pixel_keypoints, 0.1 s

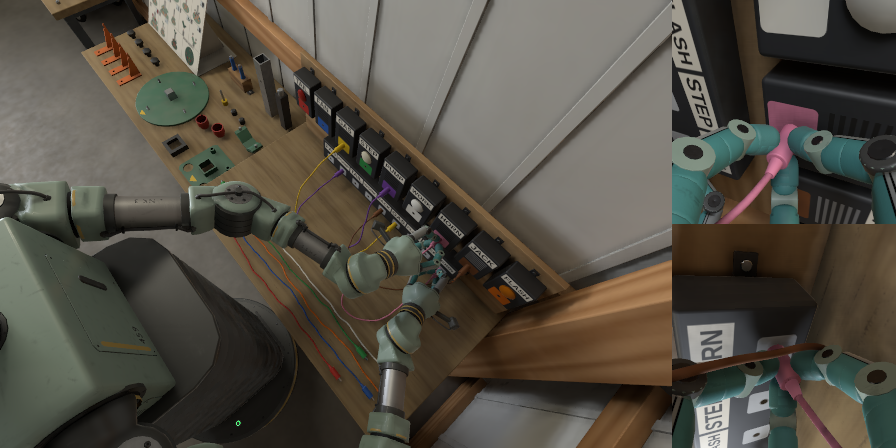R 265 134 873, 55 -49 68, -57 38 73, 8, tips 0 -12 144, 11 7 145, -9 5 144. L 234 46 780, 81 -24 54, 3 -89 -45, 8, tips 0 12 144, 11 -6 145, -10 -6 144. Base. Camera 894, 2 -41 -91

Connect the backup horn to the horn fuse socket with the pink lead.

R581617501605569492592576508t500524484i468480471m532482471 L561548501598515497595538506t500479487i471518476m528517477 B500500500
